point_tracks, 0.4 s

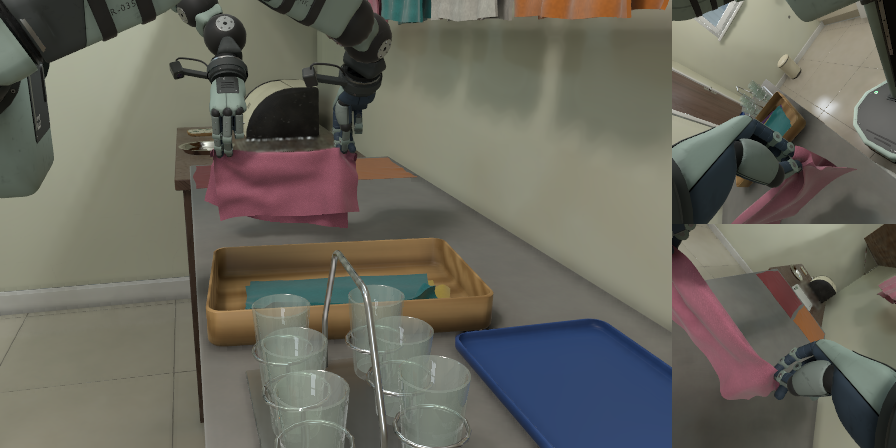R 16 -123 1042, 1 96 29, -18 -28 94, 0, tips 14 47 101, 19 54 105, 4 27 98, -8 36 47. L -177 -115 1012, 1 96 29, -18 -28 94, 0, tips 13 -27 104, 20 -37 104, 5 -34 103, -8 -36 47. Base. Camera 342, 0 -96 -29
0: (344.4, 73.0, 1.008)
1: (345.8, 149.1, 1.033)
2: (343.5, 147.0, 1.052)
3: (0.014, 0.047, 0.101)
4: (0.019, 0.054, 0.105)
5: (0.004, 0.027, 0.098)
6: (-0.008, 0.036, 0.047)
10: (218.6, 73.3, 0.977)
11: (223.3, 149.6, 1.021)
12: (223.5, 151.8, 1.002)
13: (0.013, -0.027, 0.104)
14: (0.020, -0.037, 0.104)
15: (0.005, -0.034, 0.103)
16: (-0.008, -0.036, 0.047)
base: (0.000, 0.000, 0.000)

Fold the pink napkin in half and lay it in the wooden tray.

0: (344.3, 72.0, 1.007)
1: (345.7, 148.3, 1.032)
2: (343.4, 146.2, 1.051)
3: (0.017, 0.065, 0.089)
4: (0.018, 0.042, 0.101)
5: (0.003, 0.025, 0.097)
10: (218.6, 72.3, 0.977)
11: (223.2, 148.6, 1.021)
12: (223.3, 150.8, 1.002)
13: (0.016, -0.056, 0.091)
14: (0.014, -0.025, 0.097)
15: (0.003, -0.024, 0.096)
16: (-0.008, -0.035, 0.047)
